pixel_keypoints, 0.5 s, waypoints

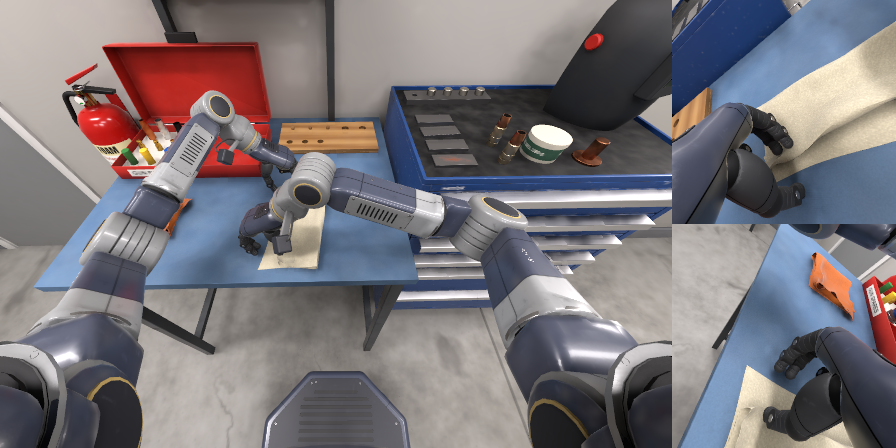R -153 56 552, -1 61 79, -99 -12 8, 39, tips 15 20 125, 24 74 125, 6 74 126, -10 41 66, -22 39 59. L -140 -102 675, 0 61 79, -99 9 -7, 40, tips 15 -19 124, 23 -74 126, 6 -74 125, -10 -40 66, -21 -39 60. Base. Head 0 52. Camera 1339, 0 -61 -79

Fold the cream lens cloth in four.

R408484502437538501409533502t500500500i500500500m500500500r500500500l500500499 L433387502430444501455440502t500500500i500500500r500499500l500500499 B500500500
